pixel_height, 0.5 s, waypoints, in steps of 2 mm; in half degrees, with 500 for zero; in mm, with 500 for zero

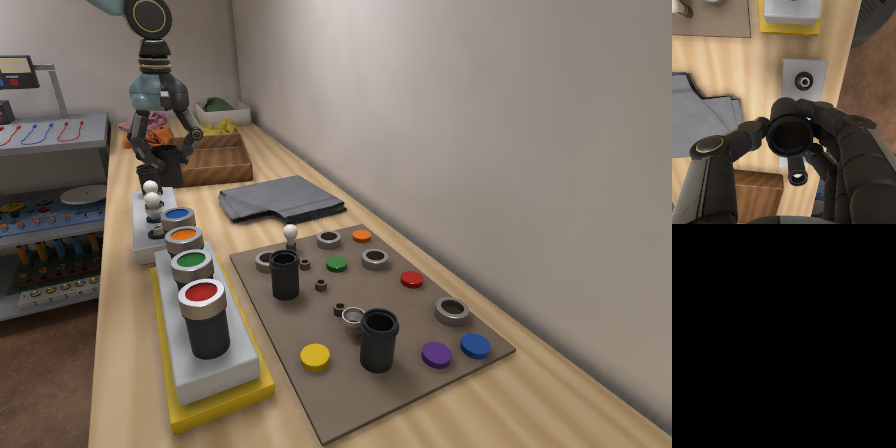R -372 264 824, -3 100 -2, -90 -3 -44, 45, tips 0 -29 174, 30 21 176, 0 39 179, -30 22 176. Camera 1279, 1 46 89, 100 -2 0

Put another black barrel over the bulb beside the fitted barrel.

R144151496500499502486t500529489i500490496m500467490r500488496
